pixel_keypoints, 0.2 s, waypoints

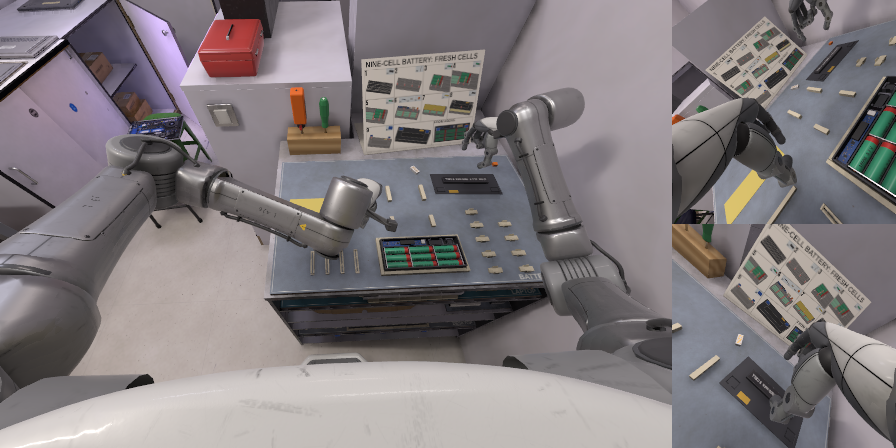R 394 -197 739, 0 56 83, -20 -81 55, 43, tips 13 12 129, 16 95 135, 7 47 80, -11 43 71. L 83 -25 669, 4 48 87, -37 82 -44, 10, tips 17 -32 122, 18 -69 124, 7 -47 80, -11 -43 71. Base. Camera 661, 0 -55 -84

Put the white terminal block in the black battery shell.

R622345579611405575602390562t502507493i500488489m501500500r500500499 L482415489481471484491459485t500500500i500500500m500500500r500500500 B500501500
